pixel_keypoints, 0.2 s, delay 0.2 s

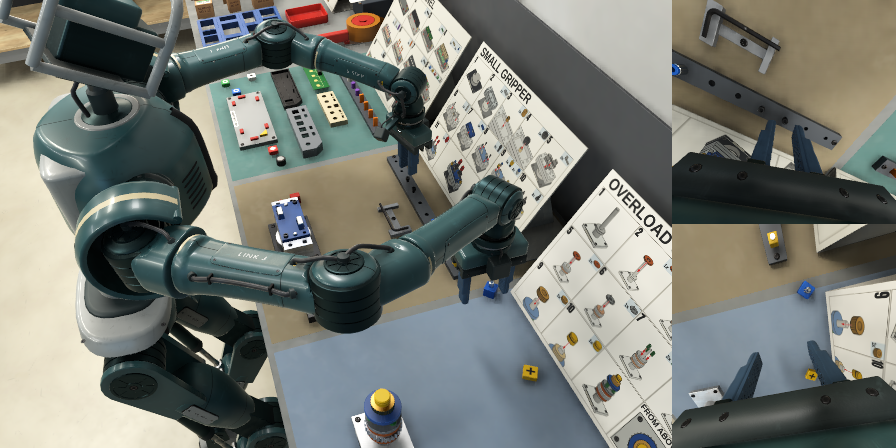R 255 115 1055, 7 72 69, 96 -23 14, 63. L 164 -133 1391, 8 72 69, -50 -57 65, 24. Base. Camera 938, -7 -72 -69

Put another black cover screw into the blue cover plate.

R653525500 L571357512565414511576429511 B500500500
